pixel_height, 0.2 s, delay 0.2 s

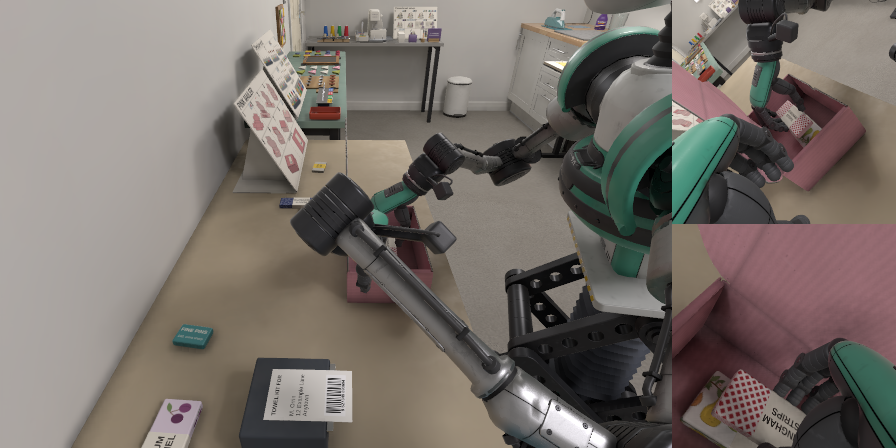R 102 493 688, 1 100 0, -100 1 1, 40, tips 15 17 124, 21 72 126, 5 72 125, -12 71 122, -27 69 109. L 48 370 445, 4 98 17, -28 17 -94, 39, tips 15 -20 124, 21 -74 125, 4 -74 125, -13 -75 121, -27 -77 110. Base. Camera 560, 0 55 84, 100 0 0

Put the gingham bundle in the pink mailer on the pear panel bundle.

R382252036500500500485t500519497i500490498m499496499r500496499l500500500 L369269190500500500501t500500500i500500500m500500500l500500500 B500500500
